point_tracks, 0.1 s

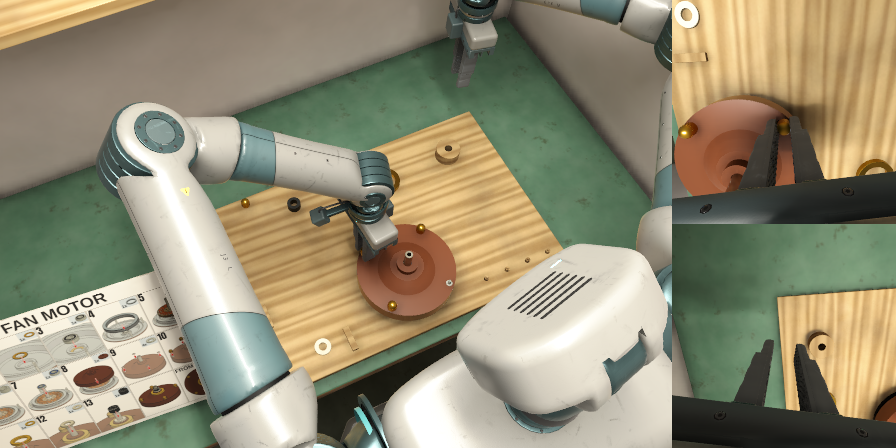R 253 -304 1216, 3 46 89, 20 87 -45, 27. L 56 49 1146, 3 45 89, -49 -77 41, 15. Base. Camera 1128, -3 -45 -89
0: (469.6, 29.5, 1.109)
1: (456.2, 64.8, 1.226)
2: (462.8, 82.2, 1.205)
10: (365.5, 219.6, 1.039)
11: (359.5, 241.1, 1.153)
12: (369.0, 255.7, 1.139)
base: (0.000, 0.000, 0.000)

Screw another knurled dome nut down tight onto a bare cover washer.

0: (469.5, 29.5, 1.109)
1: (456.1, 64.8, 1.226)
2: (462.8, 82.2, 1.205)
10: (365.3, 219.6, 1.039)
11: (361.7, 244.2, 1.150)
12: (366.4, 252.8, 1.142)
